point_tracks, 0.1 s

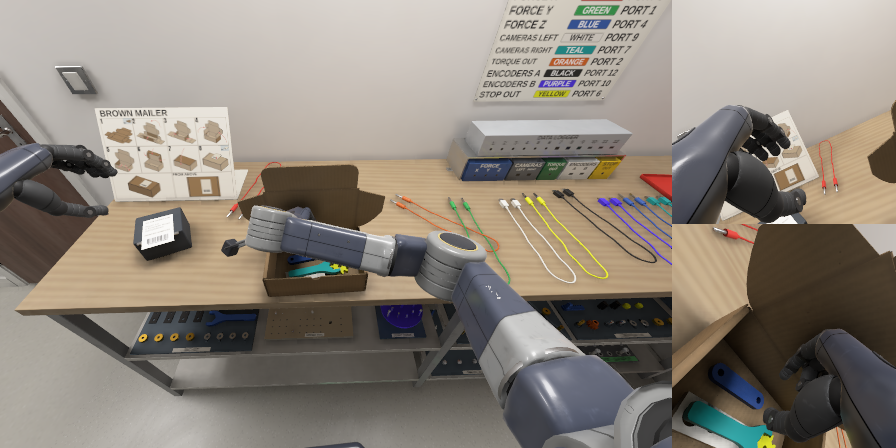R -83 45 670, 31 56 76, -21 -75 63, 21, tips 15 21 125, 15 72 126, 6 43 74, -9 40 66, -21 39 60. L -370 -54 419, 29 18 94, 1 98 -19, 47, tips 15 -16 124, 21 -78 125, 4 -78 126, -13 -79 122, -27 -81 109. Base. Head -5 44. Camera 1474, 0 -72 -70
0: (279.6, 212.7, 0.578)
1: (303.2, 247.4, 0.657)
2: (301.1, 234.6, 0.683)
3: (0.015, 0.021, 0.125)
4: (0.015, 0.072, 0.126)
5: (0.006, 0.043, 0.074)
6: (-0.009, 0.040, 0.066)
7: (-0.021, 0.039, 0.060)
10: (-16.4, 157.8, 0.306)
11: (97.0, 209.8, 0.412)
12: (103.7, 169.0, 0.425)
13: (0.015, -0.016, 0.124)
14: (0.021, -0.078, 0.125)
15: (0.004, -0.078, 0.126)
16: (-0.013, -0.079, 0.122)
17: (-0.027, -0.081, 0.109)
base: (0.000, 0.000, 0.000)
head: (-0.088, 0.769)

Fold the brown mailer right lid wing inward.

0: (278.9, 202.5, 0.526)
1: (302.8, 241.3, 0.607)
2: (300.3, 227.6, 0.632)
3: (0.015, 0.022, 0.125)
4: (0.015, 0.071, 0.126)
7: (-0.021, 0.039, 0.059)
10: (23.9, 160.1, 0.347)
11: (124.2, 208.9, 0.442)
12: (130.4, 172.2, 0.460)
14: (0.021, -0.079, 0.125)
17: (-0.028, -0.082, 0.110)
head: (-0.090, 0.769)
